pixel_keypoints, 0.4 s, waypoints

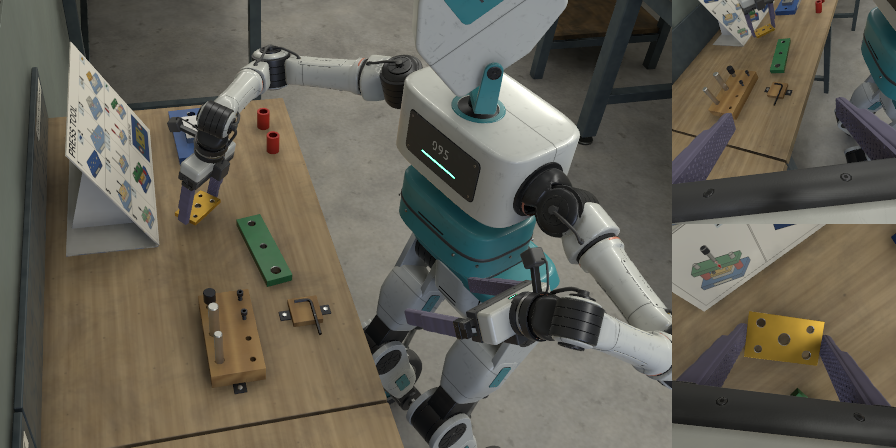R -301 -42 1753, -26 63 74, 51 -56 66, 92. L 174 122 1274, -56 -3 83, 79 -32 53, 128. Base. Camera 1220, 6 -73 -68

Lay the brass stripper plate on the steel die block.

R369323553355403547366364545 L662626500 B500500500
